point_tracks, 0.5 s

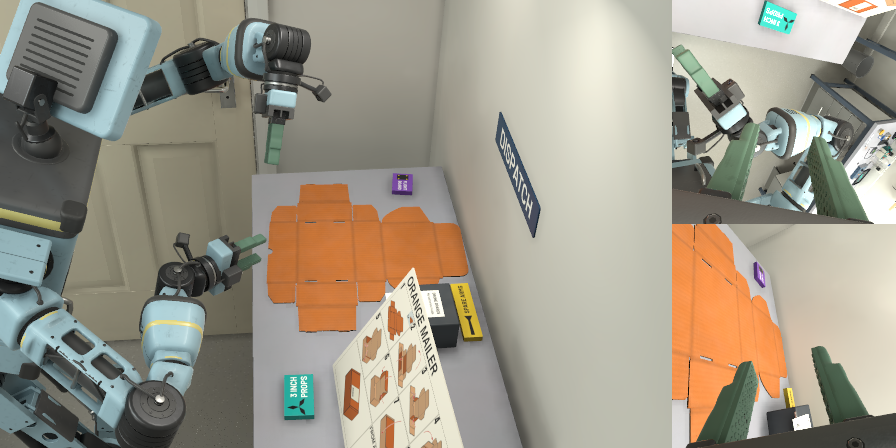R -163 52 1731, 69 -31 66, 25 -75 -62, 44. L -118 -122 1557, -13 99 7, 19 10 -98, 40. Base. Camera 2200, 0 -76 -65
0: (209.8, 268.9, 1.652)
1: (252.6, 259.8, 1.751)
2: (258.5, 237.0, 1.711)
10: (279.2, 91.9, 1.548)
11: (273.0, 157.1, 1.527)
12: (269.2, 156.4, 1.586)
base: (0.000, 0.000, 0.000)

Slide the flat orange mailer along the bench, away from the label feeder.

0: (210.0, 272.0, 1.663)
1: (252.9, 262.3, 1.761)
2: (258.4, 239.7, 1.721)
10: (318.3, 85.7, 1.584)
11: (310.5, 130.4, 1.508)
12: (304.3, 135.7, 1.522)
